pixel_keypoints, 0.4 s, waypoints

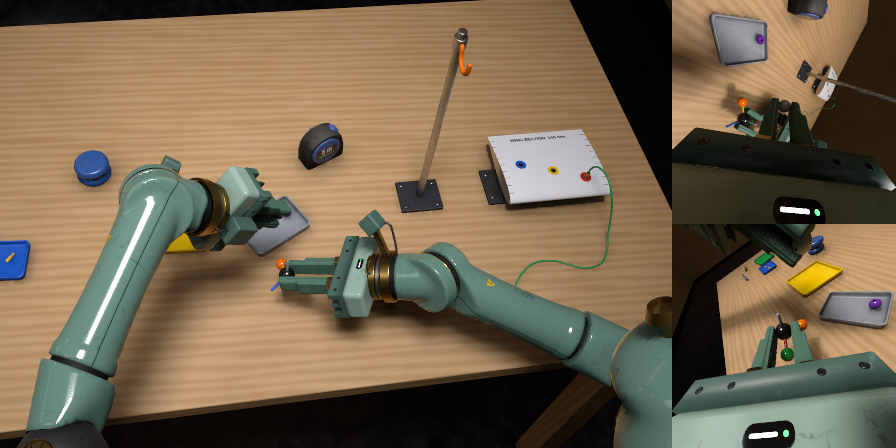R -63 72 1018, -94 1 33, 23 -68 69, 21. L -83 -13 982, 57 5 82, 65 -63 -42, 16. Camera 962, 6 -55 -83

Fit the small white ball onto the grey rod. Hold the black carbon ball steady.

R539574501455581505459566492 L381519488451496488441506485
